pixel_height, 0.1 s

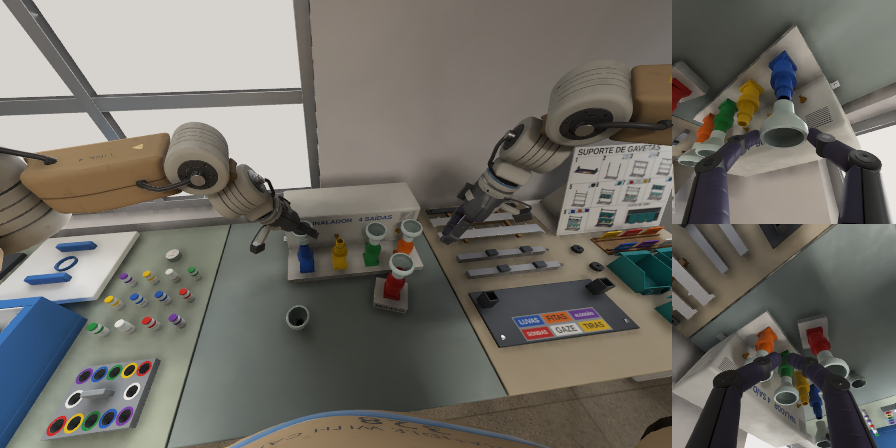R 256 390 346, -19 98 10, -49 0 -87, 5, tips 0 -11 146, 0 10 147. L -90 414 387, 26 85 46, -87 0 49, 50, tips 0 33 145, 0 -33 146. Base. Head -7 45. Camera 611, 0 72 70, 100 0 0

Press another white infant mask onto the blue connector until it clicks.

R445234221500500500499t500500500i500500500 L300230190500500500485t500457479i500559463 B500500500
